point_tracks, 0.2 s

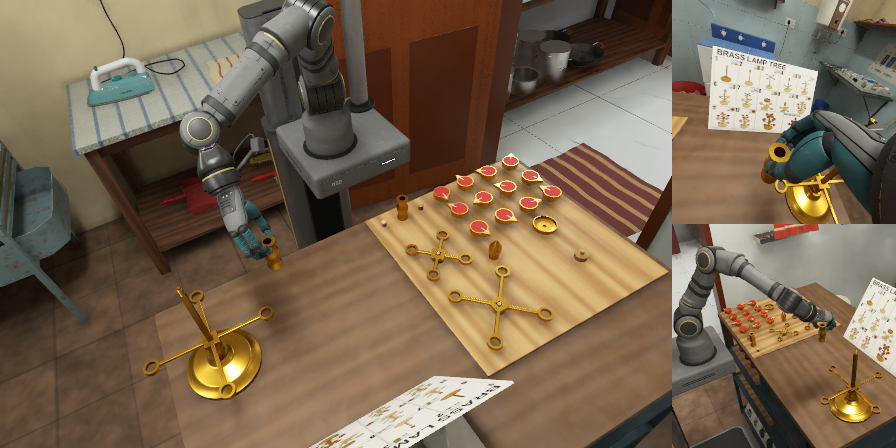R -120 33 787, 56 59 58, -7 73 -68, 22, tips 13 22 104, 17 56 105, 3 56 105. Base. Camera 830, -12 -69 -71
0: (217.8, 198.8, 0.718)
1: (268.5, 232.7, 0.801)
2: (264.4, 250.8, 0.772)
3: (0.013, 0.022, 0.104)
4: (0.017, 0.056, 0.105)
5: (0.003, 0.056, 0.105)
base: (0.000, 0.000, 0.000)

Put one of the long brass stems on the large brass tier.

0: (179.2, 195.9, 0.679)
1: (234.6, 240.9, 0.749)
2: (227.5, 253.2, 0.731)
3: (0.013, 0.032, 0.101)
4: (0.017, 0.050, 0.103)
5: (0.004, 0.053, 0.104)
